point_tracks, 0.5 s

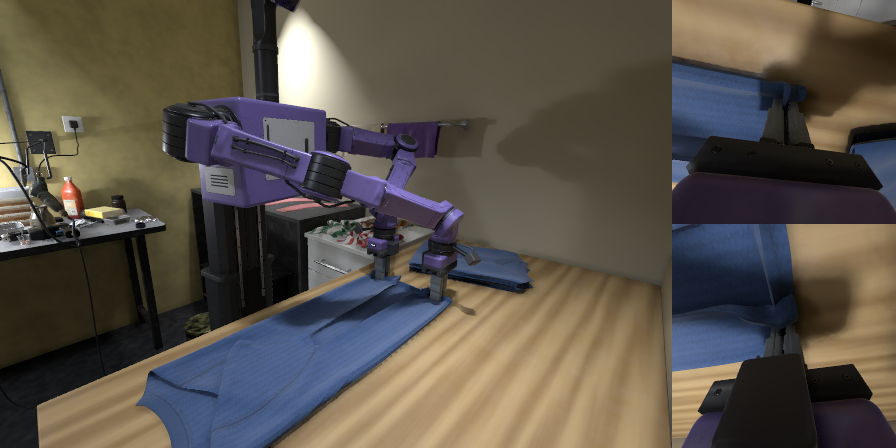R 271 190 813, 0 97 26, 71 -18 68, 8. L 142 157 937, -1 97 26, 71 -18 68, 9. Base. Camera 1230, 1 -97 -26
0: (440.4, 251.7, 0.782)
1: (433.8, 295.7, 0.803)
2: (438.8, 292.1, 0.822)
10: (382.8, 236.6, 0.906)
11: (383.7, 272.4, 0.947)
12: (378.0, 275.1, 0.927)
base: (0.000, 0.000, 0.000)

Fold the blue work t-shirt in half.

0: (441.8, 245.1, 0.776)
1: (435.7, 289.0, 0.802)
2: (440.1, 285.8, 0.818)
10: (383.8, 230.6, 0.903)
11: (384.3, 266.8, 0.944)
12: (379.0, 269.1, 0.926)
